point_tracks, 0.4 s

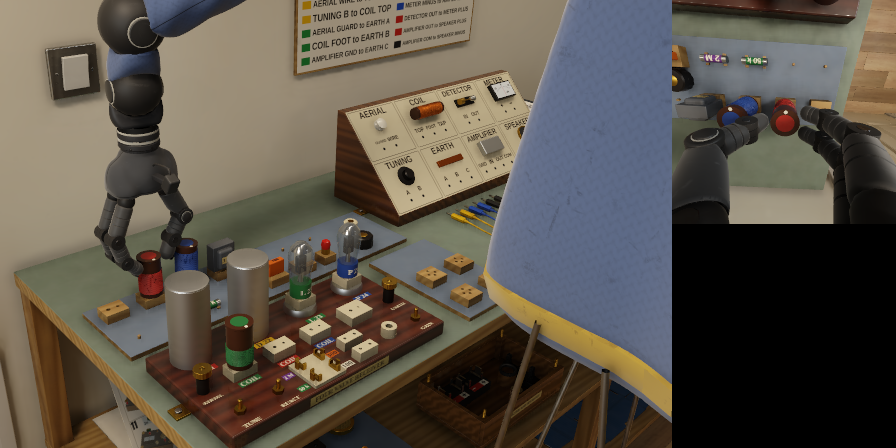R -292 46 1173, -3 90 44, -73 28 -62, 40, tips 0 -32 176, 15 31 178, -15 31 178. Base. Camera 670, 4 -89 -44
0: (141.5, 181.4, 1.120)
1: (164.4, 246.8, 1.191)
2: (130.1, 258.4, 1.154)
3: (0.000, -0.032, 0.176)
4: (0.015, 0.031, 0.178)
5: (-0.015, 0.031, 0.178)
base: (0.000, 0.000, 0.000)

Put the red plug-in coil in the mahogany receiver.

0: (141.7, 181.2, 1.120)
1: (161.9, 247.4, 1.189)
2: (132.8, 257.2, 1.157)
3: (0.000, -0.028, 0.176)
4: (0.015, 0.026, 0.178)
5: (-0.015, 0.026, 0.178)
